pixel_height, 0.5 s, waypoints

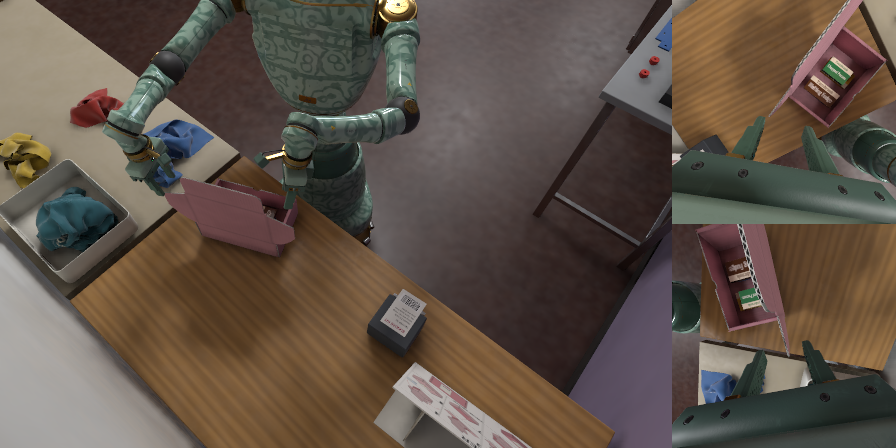R -458 1068 748, 16 99 -5, -30 0 -95, 50. L -124 1024 679, -23 96 -16, -14 13 98, 52. Base. Camera 1334, 0 86 50, 100 0 0

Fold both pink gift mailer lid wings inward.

R164182266500500500500 L282213267514551490500 B500500500
